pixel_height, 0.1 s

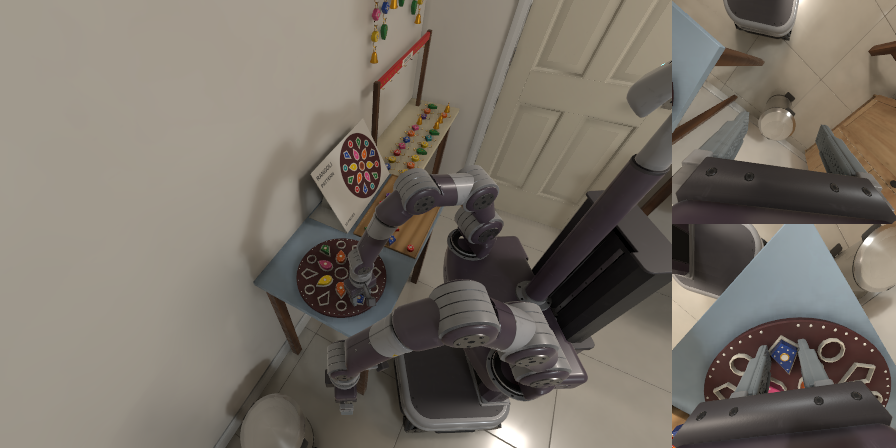R 34 992 513, -1 100 0, -87 -1 -49, 40. L -16 896 209, 0 100 0, 2 0 -100, 94. Base. Camera 1030, -4 76 65, 100 5 0

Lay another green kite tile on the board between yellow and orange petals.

R359296040500500500508 L345387134500500500500 B500500500
